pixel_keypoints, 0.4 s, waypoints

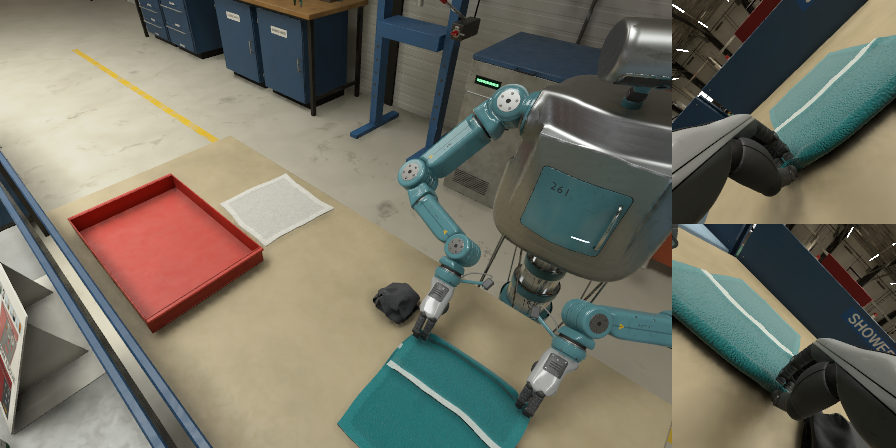R 223 268 952, -14 83 53, -64 33 -69, 4, tips 15 41 122, 21 59 125, 4 60 124. L 406 383 826, -14 83 54, 64 -33 69, 3, tips 16 -41 122, 21 -59 124, 4 -59 124. Base. Camera 1675, 1 -74 -67

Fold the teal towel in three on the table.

R615578533602629529600633535t501511497i499489497m500494498 L722673539699723533697731539t500491497i499509497m500502499 B500500500
